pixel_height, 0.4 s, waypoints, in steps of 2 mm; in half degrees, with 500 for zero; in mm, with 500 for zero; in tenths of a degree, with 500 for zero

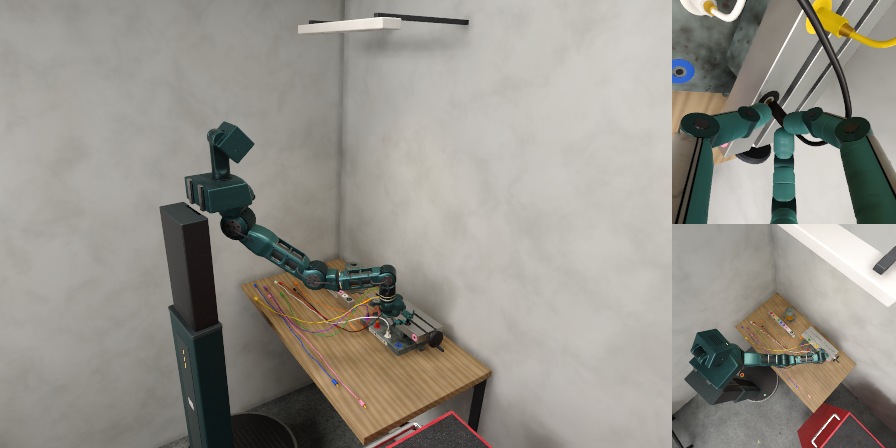R 294 953 1407, 60 71 37, 60 -71 37, 10, tips 0 -22 153, 8 4 148, -8 4 148. Base. Camera 1940, 1 37 93, 100 -2 0

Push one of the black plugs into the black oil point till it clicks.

R405318488500500500508i480488483m520488483 B500500500
